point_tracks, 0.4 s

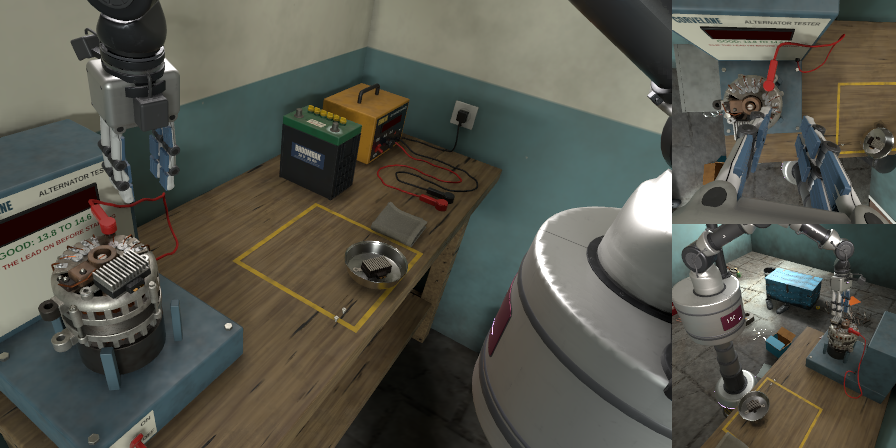R -258 -66 617, -24 67 70, 73 -35 59, 42. Camera 723, 12 -81 -58
0: (135.2, 94.9, 0.533)
1: (117.4, 180.0, 0.599)
2: (163.1, 166.7, 0.635)

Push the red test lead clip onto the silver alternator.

0: (151.3, 88.5, 0.525)
1: (132.3, 176.0, 0.591)
2: (177.7, 162.5, 0.627)
